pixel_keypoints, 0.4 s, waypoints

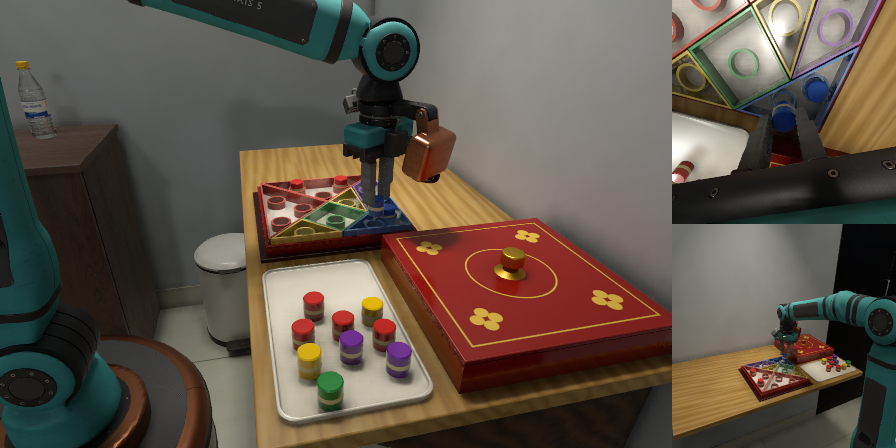R 67 -49 706, 0 89 46, 74 -31 60, 26. Camera 366, 0 -89 -46

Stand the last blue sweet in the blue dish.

R542373519529482520546471516
